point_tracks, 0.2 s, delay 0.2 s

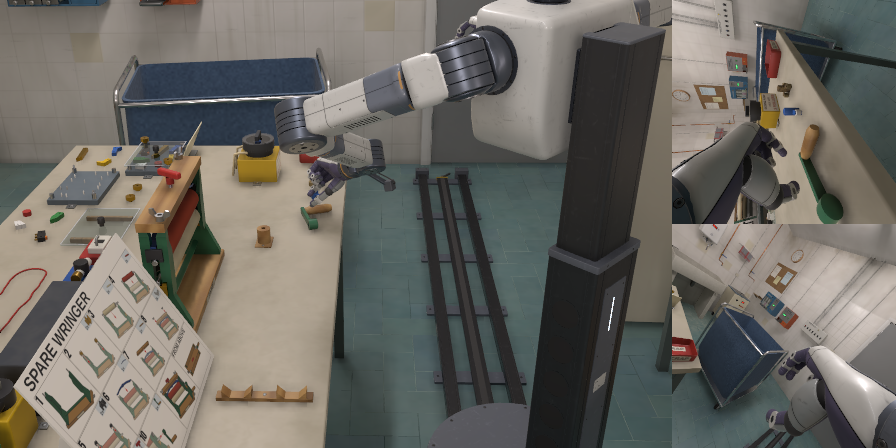R 372 -493 2180, -29 60 74, -54 -74 39, 52, tips 15 13 124, 24 80 125, 7 80 125, -10 40 66, -22 39 59. L -58 -68 1959, -68 68 28, 14 50 -86, 24, tips 14 -19 124, 15 -74 126, 6 -43 75, -10 -40 66, -22 -39 60. Base. Camera 882, -2 -89 -45
0: (485.6, 13.7, 2.090)
1: (474.9, 56.3, 2.165)
2: (459.4, 39.7, 2.194)
3: (0.015, 0.013, 0.124)
4: (0.024, 0.080, 0.125)
5: (0.007, 0.080, 0.125)
6: (-0.010, 0.040, 0.066)
7: (-0.022, 0.039, 0.059)
10: (344.5, 163.0, 1.925)
11: (313.2, 200.2, 1.940)
12: (311.1, 192.1, 1.978)
13: (0.014, -0.019, 0.124)
14: (0.015, -0.074, 0.126)
15: (0.006, -0.043, 0.075)
16: (-0.010, -0.040, 0.066)
17: (-0.022, -0.039, 0.060)
base: (0.000, 0.000, 0.000)

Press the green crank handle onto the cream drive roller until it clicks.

0: (485.6, 13.7, 2.090)
1: (474.9, 56.3, 2.165)
2: (459.5, 39.7, 2.194)
4: (0.024, 0.081, 0.125)
5: (0.007, 0.081, 0.125)
10: (351.4, 169.0, 1.965)
11: (320.7, 205.6, 1.979)
12: (318.4, 197.5, 2.017)
13: (0.015, -0.019, 0.124)
14: (0.016, -0.074, 0.125)
17: (-0.021, -0.039, 0.060)
